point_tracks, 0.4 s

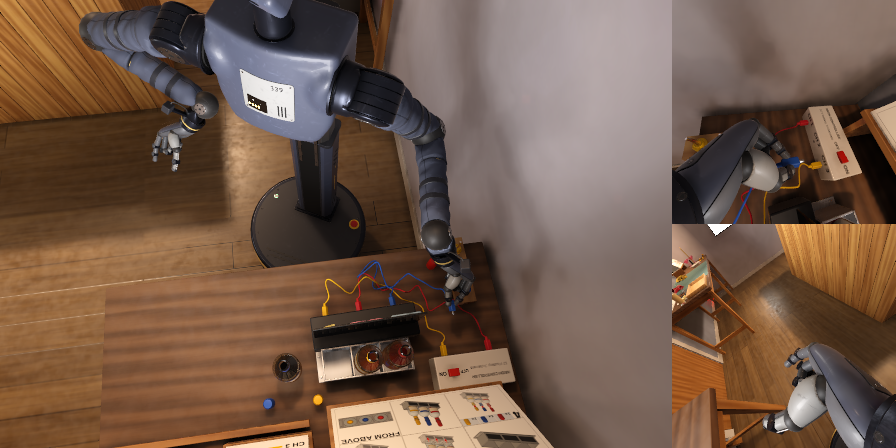R -502 -181 1323, -27 93 25, -79 -37 49, 53, tips 15 0 124, 15 93 125, 6 43 74, -10 40 66, -22 39 59. L 308 205 1192, -17 89 41, -91 2 -42, 1, tips 15 -36 124, 16 -58 125, 7 -45 63, -10 -43 56, -22 -42 50. Base. Camera 1350, 2 -35 -94
0: (171.1, 120.7, 1.293)
1: (171.3, 164.8, 1.305)
2: (156.3, 157.4, 1.341)
3: (0.015, 0.000, 0.124)
4: (0.015, 0.093, 0.125)
5: (0.006, 0.043, 0.074)
6: (-0.010, 0.040, 0.066)
7: (-0.022, 0.039, 0.059)
10: (464.7, 261.6, 1.143)
11: (448.4, 301.0, 1.188)
12: (454.8, 300.3, 1.197)
13: (0.015, -0.036, 0.124)
14: (0.016, -0.058, 0.125)
15: (0.007, -0.045, 0.063)
16: (-0.010, -0.043, 0.056)
17: (-0.022, -0.042, 0.050)
base: (0.000, 0.000, 0.000)

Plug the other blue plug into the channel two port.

0: (171.1, 120.7, 1.293)
1: (171.2, 164.9, 1.305)
2: (156.2, 157.4, 1.341)
7: (-0.021, 0.039, 0.059)
10: (476.6, 287.4, 1.165)
11: (461.3, 325.5, 1.211)
12: (467.1, 324.4, 1.219)
13: (0.019, -0.064, 0.112)
14: (0.021, -0.032, 0.112)
16: (-0.011, -0.042, 0.057)
